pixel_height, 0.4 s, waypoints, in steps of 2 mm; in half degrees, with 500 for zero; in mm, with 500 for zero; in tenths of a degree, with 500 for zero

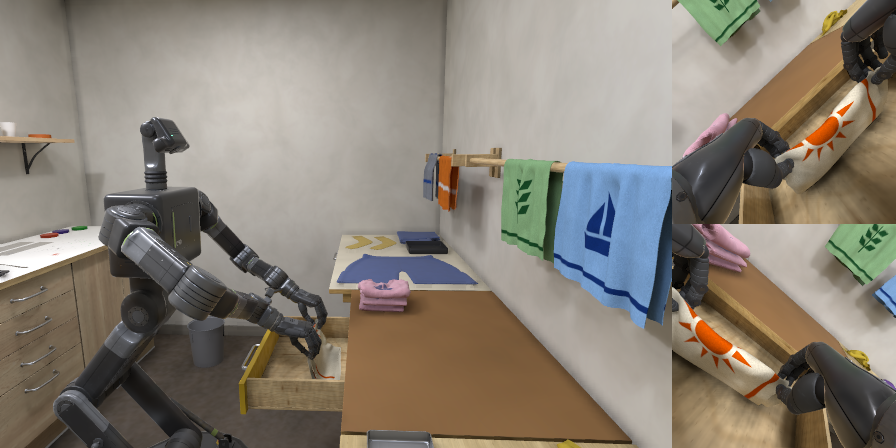R -88 598 1133, 31 95 1, 95 -31 3, 1, tips 14 43 122, 21 59 125, 4 59 125, -13 54 121, -28 55 109. L -75 597 1328, 29 95 -9, -90 31 29, 0, tips 18 -44 122, 22 -58 126, 4 -57 125, -13 -51 122, -28 -53 109. Base. Camera 1390, 0 18 98, 100 1 0

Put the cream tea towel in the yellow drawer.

R295364376500500508499t503512495i500491497m500495498r500500500l500500500 L304335376503500508500t499486494i499513495m500505498r500499500l500500500 B500500500
